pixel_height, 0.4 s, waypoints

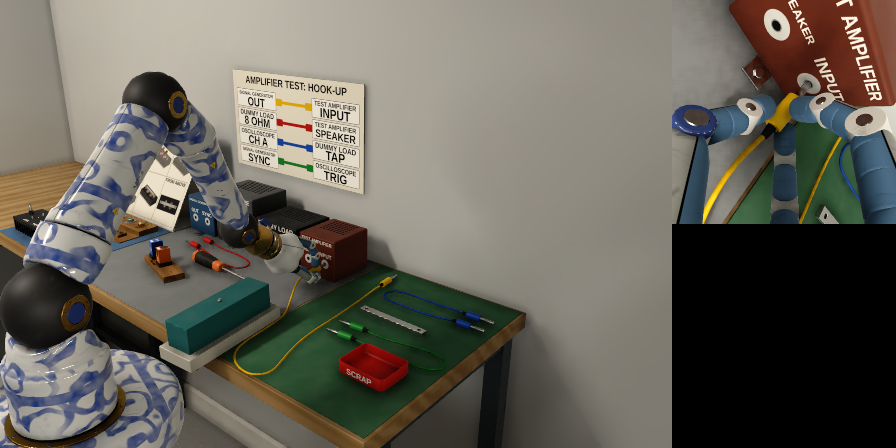R -59 588 1284, 52 61 59, 85 -39 -34, 13, tips 0 -15 146, 11 7 145, -13 9 147. Base. Camera 631, 0 35 94, 100 1 0

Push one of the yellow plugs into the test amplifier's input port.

R310271036502501498507t500496500i502501500m496501500 B499501500
